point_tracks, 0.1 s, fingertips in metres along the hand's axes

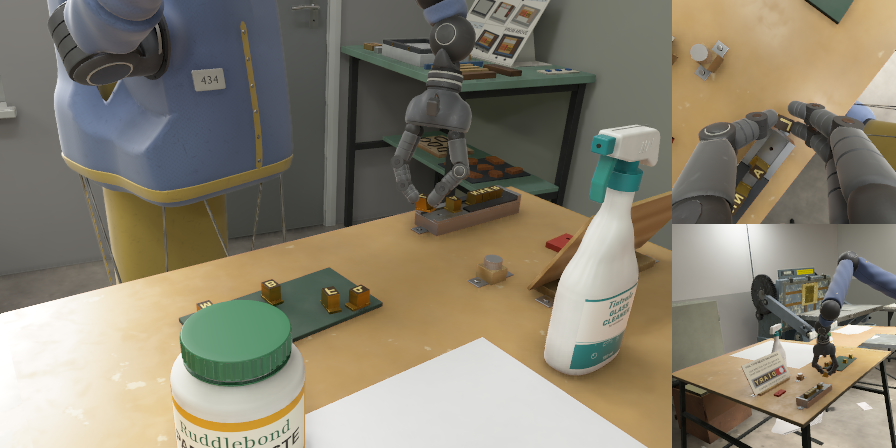R 154 -54 1031, -16 98 12, -92 -19 34, 14, tips 0 -19 177, 15 14 178, -15 20 178. Base. Camera 456, 2 -91 -41
0: (435.9, 123.2, 1.017)
1: (432.7, 193.7, 1.026)
2: (413.8, 190.3, 1.037)
3 thumb: (0.000, -0.019, 0.177)
4 index: (0.015, 0.014, 0.178)
5 middle: (-0.015, 0.020, 0.178)
base: (0.000, 0.000, 0.000)

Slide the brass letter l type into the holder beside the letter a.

0: (455.1, 126.0, 1.060)
1: (443.8, 192.9, 1.063)
2: (427.7, 188.3, 1.078)
3 thumb: (0.000, -0.018, 0.176)
4 index: (0.015, 0.016, 0.178)
5 middle: (-0.015, 0.017, 0.177)
